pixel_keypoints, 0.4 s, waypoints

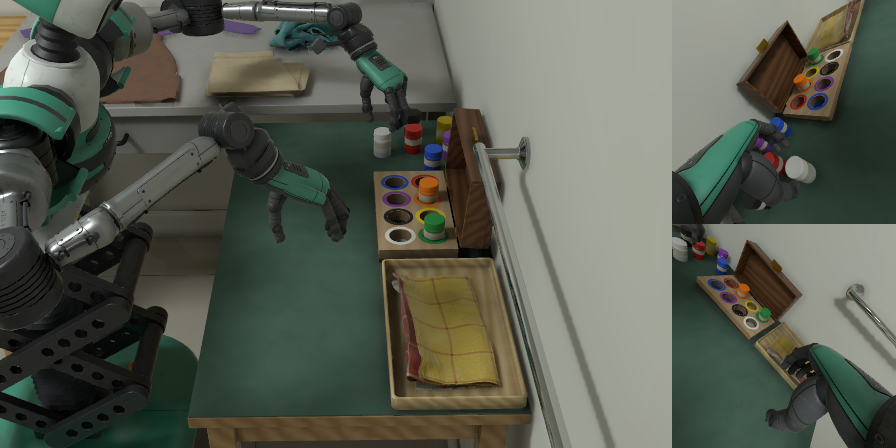R -46 9 1265, 2 82 57, 97 -16 20, 63, tips 15 8 124, 21 86 125, 4 86 125, -13 87 122, -27 89 109. L 95 -212 1716, 6 84 54, -74 -33 59, 50, tips 15 -14 124, 24 -79 125, 7 -80 126, -10 -40 66, -21 -39 59. Base. Camera 898, -2 -82 -58

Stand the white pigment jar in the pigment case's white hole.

R465405500441514500496501500t500500500i500500500m500500500r500501500l500500500 L544282510533357508558369510t500499500i500500500m500501500r500500500l500500500 B500500500
